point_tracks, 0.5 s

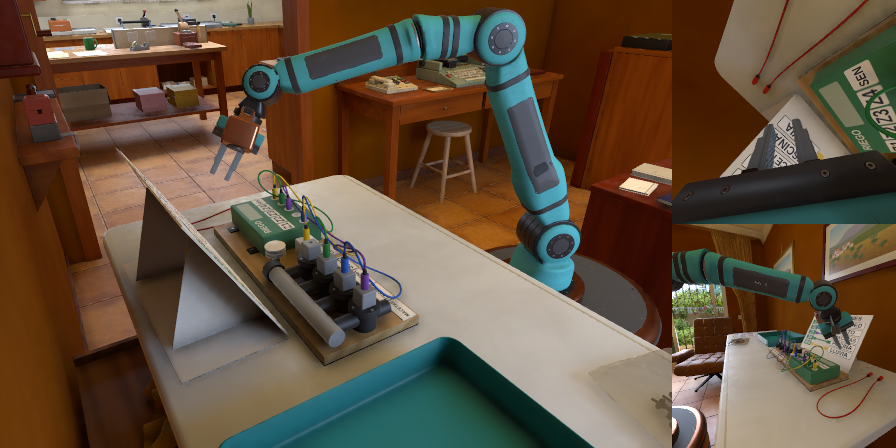R -270 -121 1115, -45 89 7, 88 42 21, 24. Camera 558, -1 -89 -46
0: (242.4, 125.3, 1.107)
1: (211.5, 167.3, 1.110)
2: (229.1, 175.7, 1.120)

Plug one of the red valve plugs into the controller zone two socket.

0: (220.2, 134.5, 1.124)
1: (188.6, 175.2, 1.122)
2: (203.9, 183.2, 1.113)
